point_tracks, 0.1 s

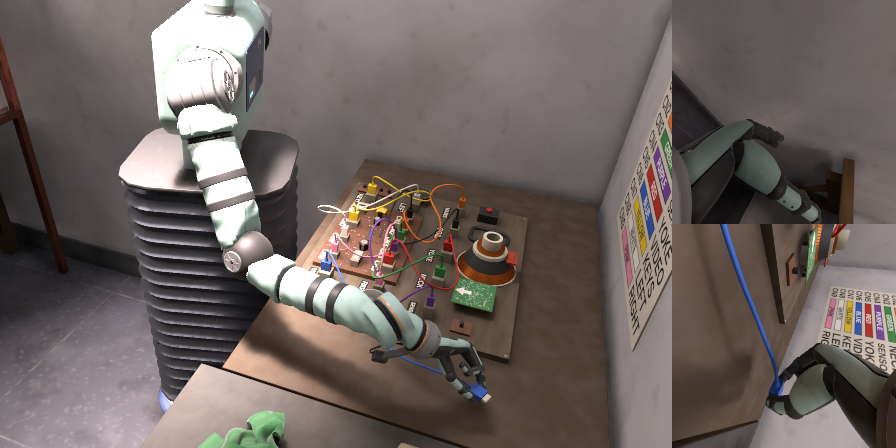R 235 278 943, 49 87 -12, 75 -35 56, 9, tips 12 24 104, 13 54 105, 6 37 55. L -199 -102 1733, 95 -21 -23, -28 -29 -91, 81, tips 13 10 103, 18 -89 104, 3 -90 105. Base. Camera 1613, 4 -82 -56
0: (438.1, 324.6, 0.957)
1: (469.1, 392.2, 0.935)
2: (479.5, 383.5, 0.951)
3: (0.012, 0.024, 0.104)
4: (0.013, 0.054, 0.105)
5: (0.006, 0.037, 0.055)
10: (235.4, 198.9, 1.760)
11: (264.2, 184.4, 1.687)
12: (276.8, 195.6, 1.779)
13: (0.013, 0.010, 0.103)
14: (0.018, -0.089, 0.104)
15: (0.003, -0.090, 0.105)
base: (0.000, 0.000, 0.000)

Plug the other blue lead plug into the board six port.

0: (430.7, 299.0, 0.929)
1: (464.9, 365.2, 0.918)
2: (471.7, 358.8, 0.930)
3: (0.013, 0.034, 0.101)
4: (0.014, 0.044, 0.102)
5: (0.006, 0.038, 0.053)
15: (0.003, -0.089, 0.105)
